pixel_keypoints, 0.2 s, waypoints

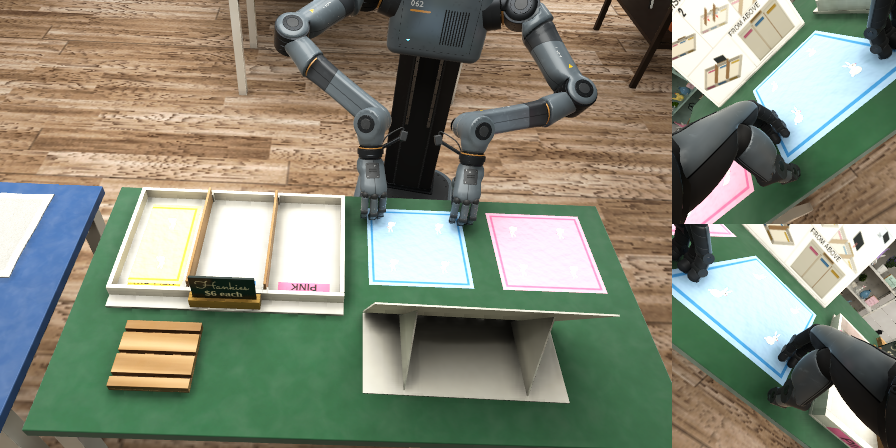R 100 -50 1406, -5 60 80, 8 80 -60, 44, tips 17 16 124, 26 77 125, 6 77 124, -15 77 121. L 315 -35 1407, -3 61 79, 10 -79 61, 44, tips 17 -16 124, 26 -77 124, 6 -77 124, -15 -77 121. Base. Camera 1825, 4 -67 -74

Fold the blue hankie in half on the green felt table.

R542426503535460500537485504t500499500i500500500 L627435503617466503618494503t500500500i500500500m500500500r500501500
